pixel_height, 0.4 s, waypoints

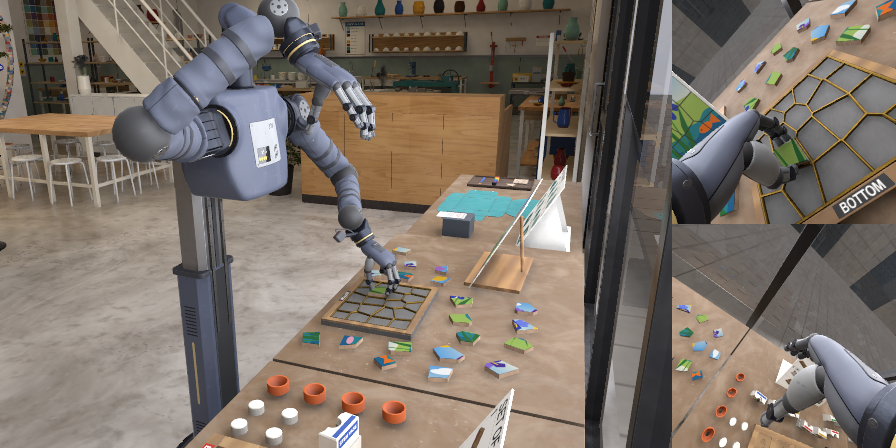R 3 138 1019, 0 100 0, 91 0 -41, 96, tips 15 -12 123, 21 106 124, 4 106 125, -13 107 122, -28 104 102. L 119 660 1510, 0 100 0, -87 0 49, 36, tips 15 -20 124, 23 -71 125, 7 -71 125, -10 -42 57, -22 -41 52. Camera 696, 0 29 96, 100 1 0

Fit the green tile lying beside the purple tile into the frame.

R338129557 L380288034500500500486t500494500i500503500m500503499r500500500l500500500
